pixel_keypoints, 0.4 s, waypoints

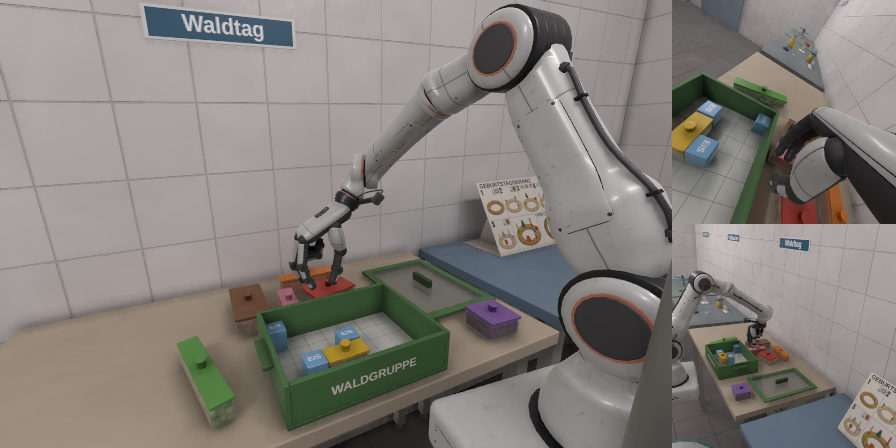R -36 137 794, 5 98 20, -96 10 -25, 32, tips 21 39 177, 34 92 178, 9 93 178, -14 57 93, -30 55 85. Base. Camera 1329, -3 -96 -27

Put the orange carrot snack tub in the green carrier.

R470494678480550674464552681t500501500i500501500m500500500r500500501l501500500 B500500500
